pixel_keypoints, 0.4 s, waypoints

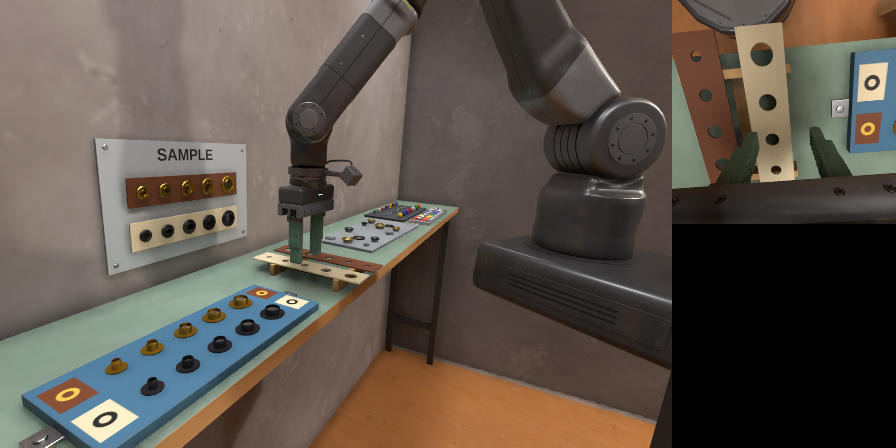R -54 51 630, -4 98 21, -47 17 -87, 53. Base. Camera 244, 5 -98 -22

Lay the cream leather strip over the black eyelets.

R474444524482534523461548525 B500500500
